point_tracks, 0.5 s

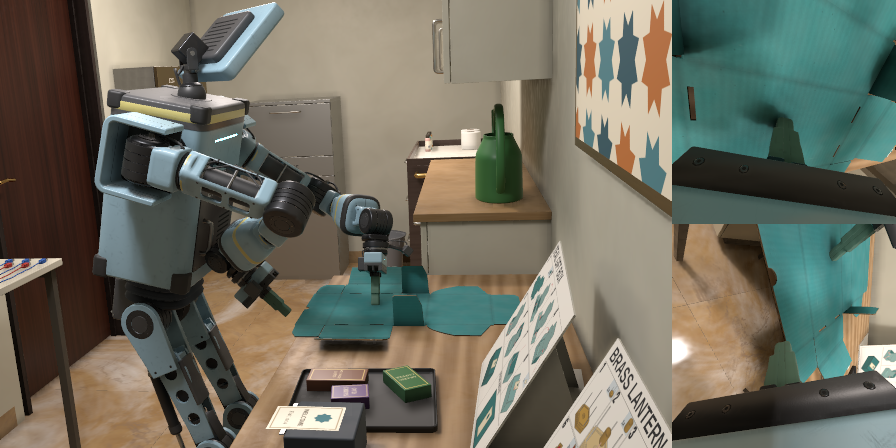R -127 217 1795, 74 67 2, 65 -71 -27, 0. L 103 200 1869, -1 99 -16, -18 -16 -97, 0. Base. Camera 612, -6 -98 -21
0: (248.6, 277.6, 1.792)
1: (281.9, 312.2, 1.797)
2: (286.9, 306.7, 1.792)
10: (374.7, 253.8, 1.888)
11: (374.0, 299.3, 1.859)
12: (374.9, 299.7, 1.879)
base: (0.000, 0.000, 0.000)

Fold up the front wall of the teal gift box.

0: (253.9, 292.6, 1.792)
1: (287.3, 327.1, 1.797)
2: (292.3, 321.7, 1.792)
10: (375.0, 258.1, 1.889)
11: (374.2, 303.7, 1.861)
12: (375.1, 304.1, 1.881)
